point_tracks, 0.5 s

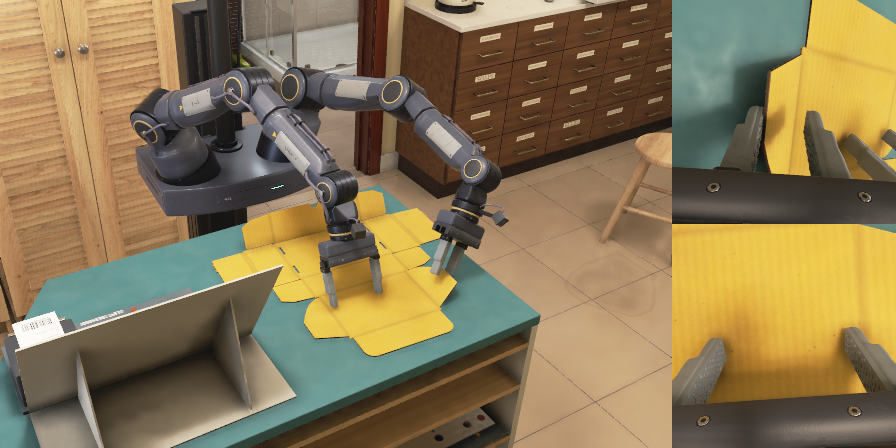R 42 145 1595, 18 97 16, -89 23 -39, 94. L 225 101 1629, -38 93 -4, -69 -31 -65, 32. Base. Camera 1884, 2 -84 -54
0: (344.7, 236.9, 1.575)
1: (378.9, 285.6, 1.617)
2: (330.4, 300.2, 1.573)
10: (462.3, 218.1, 1.633)
11: (433.8, 267.1, 1.612)
12: (448.7, 273.7, 1.646)
base: (0.000, 0.000, 0.000)

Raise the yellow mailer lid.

0: (344.9, 241.1, 1.581)
1: (378.7, 289.4, 1.624)
2: (330.3, 304.1, 1.579)
10: (464.3, 230.0, 1.642)
11: (435.2, 276.8, 1.618)
12: (440.0, 280.7, 1.631)
